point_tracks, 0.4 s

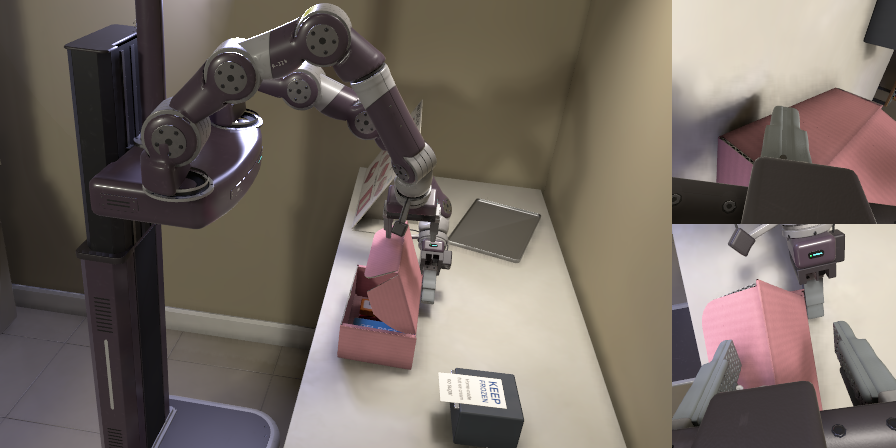R 155 16 1386, 7 57 82, 99 9 -15, 80. L 205 165 1502, -13 90 -41, -4 -42 -91, 0. Base. Camera 1667, 8 -88 -46
0: (411.4, 195.4, 1.288)
1: (386.0, 228.7, 1.393)
2: (434.5, 232.9, 1.379)
10: (430.9, 247.7, 1.551)
11: (427.2, 295.4, 1.492)
12: (426.5, 298.3, 1.511)
base: (0.000, 0.000, 0.000)

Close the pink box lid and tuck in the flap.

0: (384.4, 211.1, 1.313)
1: (362.6, 242.7, 1.418)
2: (408.6, 246.5, 1.403)
10: (431.0, 247.7, 1.551)
11: (427.4, 295.3, 1.493)
12: (426.6, 298.2, 1.511)
